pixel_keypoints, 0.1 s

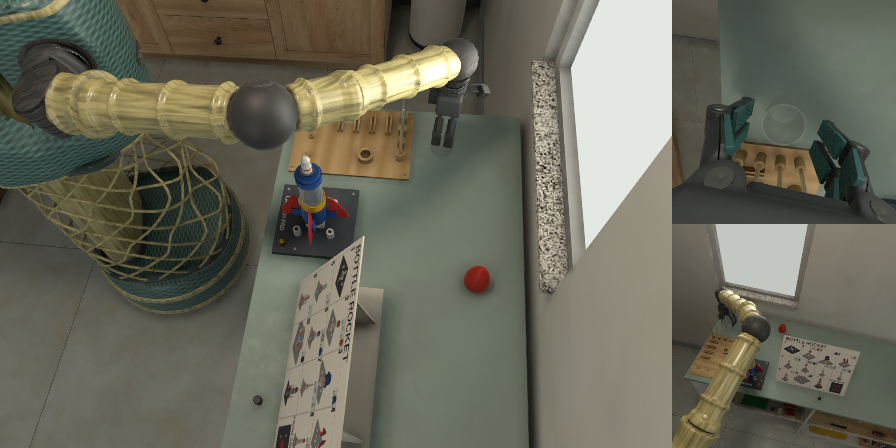R 270 -238 1419, 6 47 88, -27 86 -44, 82. Base. Camera 1236, -6 -47 -88

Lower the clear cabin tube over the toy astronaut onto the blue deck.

R612315514 B500500500
